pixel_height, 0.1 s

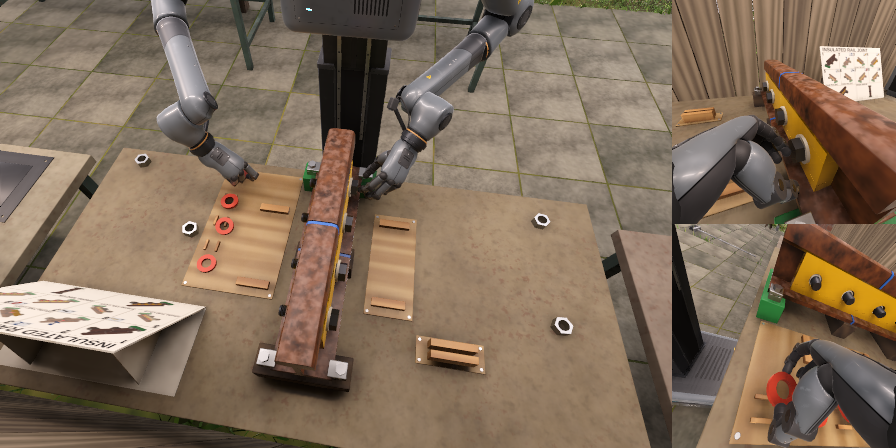R -274 754 608, -5 97 22, 86 15 -49, 25, tips 16 18 108, 26 74 108, 6 45 63, -14 43 56. L 76 681 529, -60 79 9, 15 1 99, 34, tips 16 -21 123, 26 -72 125, 6 -72 125, -13 -40 66. Base. Camera 795, 0 86 51, 100 0 0

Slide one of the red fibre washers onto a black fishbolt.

R238176043502503496485t501504499i499496499m500500500r500499500 L364181113500501500502t500500500i500495501m500499500r500500500 B500500500
